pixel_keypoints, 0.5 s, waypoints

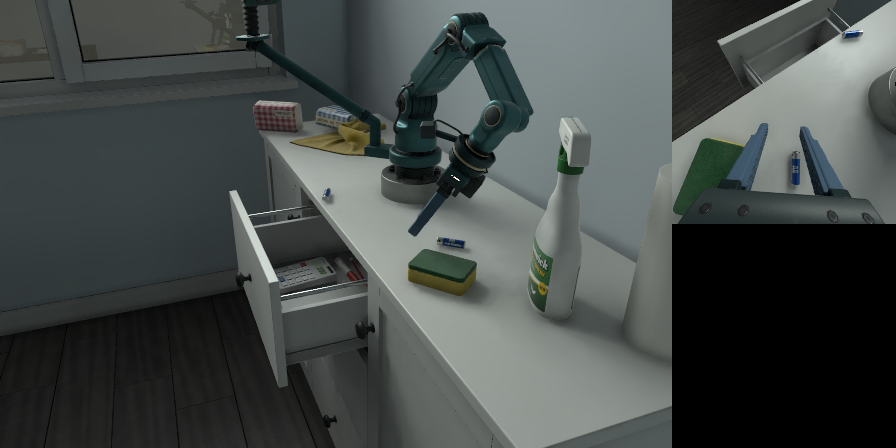R 149 -5 959, -43 67 60, 42 -44 79, 46. Camera 1264, -3 -90 -43

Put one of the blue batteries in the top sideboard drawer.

R594403499591503513602467501
